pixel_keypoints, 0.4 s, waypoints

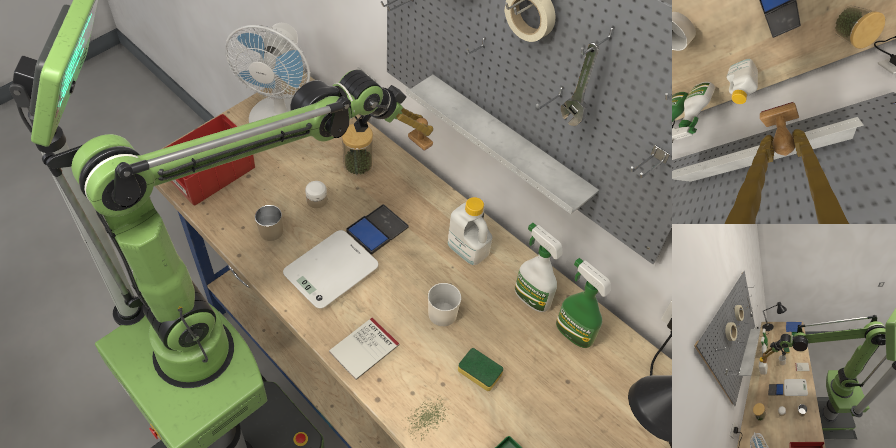R 205 -240 1857, 60 17 78, -51 -67 54, 27. Camera 1760, -5 -61 -79

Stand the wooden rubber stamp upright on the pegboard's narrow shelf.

R604306467634335469624322467
